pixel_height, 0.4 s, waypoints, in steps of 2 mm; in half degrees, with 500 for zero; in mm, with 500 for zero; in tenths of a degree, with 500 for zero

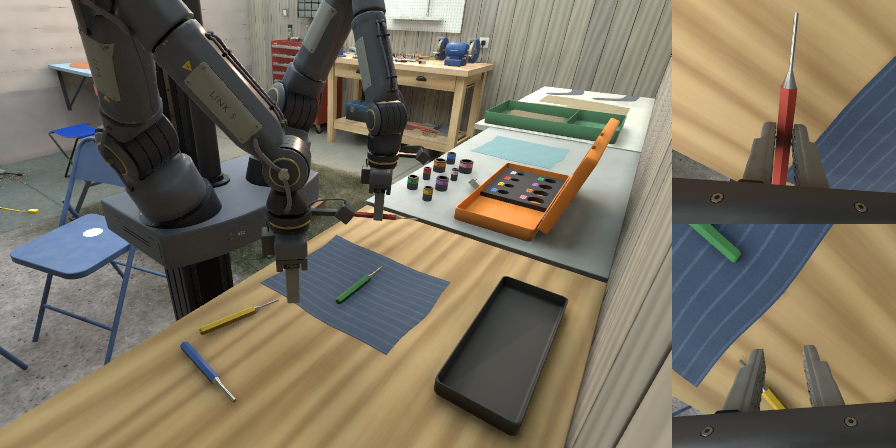R -66 420 547, 1 100 0, 12 0 -99, 32. L 108 423 843, 0 100 1, -15 1 -99, 14. Base. Camera 1293, 1 47 88, 100 -2 0

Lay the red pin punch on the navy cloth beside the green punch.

R237311437501561501500 L374232435500449499495 B500500500
